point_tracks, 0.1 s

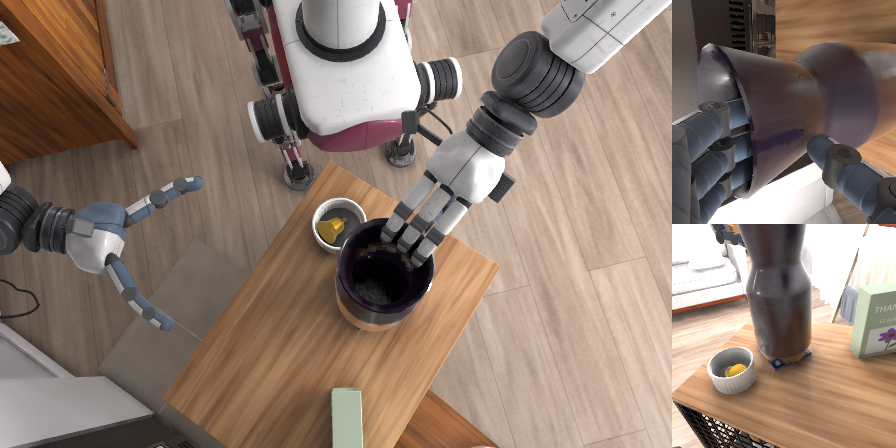R -200 39 736, 97 19 16, -15 96 -25, 126, tips 0 -97 130, 23 96 133, 0 95 133, -23 95 133. L 94 17 683, -51 74 43, 40 -24 88, 28, tips 0 25 144, 23 -25 147, 0 -21 146, -23 -25 147. Camera 925, -1 -26 -97
0: (92.3, 235.2, 0.718)
1: (197.0, 200.6, 0.755)
2: (173.1, 306.6, 0.718)
3: (0.000, -0.097, 0.130)
4: (0.023, 0.096, 0.133)
5: (0.000, 0.095, 0.133)
6: (-0.023, 0.095, 0.133)
10: (470.3, 159.6, 0.631)
11: (416.0, 231.4, 0.705)
12: (405.3, 241.7, 0.662)
13: (0.000, 0.025, 0.144)
14: (0.023, -0.025, 0.147)
15: (0.000, -0.021, 0.146)
16: (-0.023, -0.025, 0.147)

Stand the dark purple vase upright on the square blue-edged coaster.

0: (92.2, 235.1, 0.717)
1: (197.0, 200.4, 0.754)
2: (173.1, 306.5, 0.718)
5: (0.000, 0.096, 0.132)
6: (-0.023, 0.096, 0.132)
10: (470.5, 159.4, 0.631)
11: (417.0, 230.3, 0.708)
12: (404.3, 242.6, 0.657)
13: (0.000, 0.029, 0.145)
14: (0.023, -0.028, 0.147)
15: (0.000, -0.027, 0.147)
16: (-0.023, -0.027, 0.147)
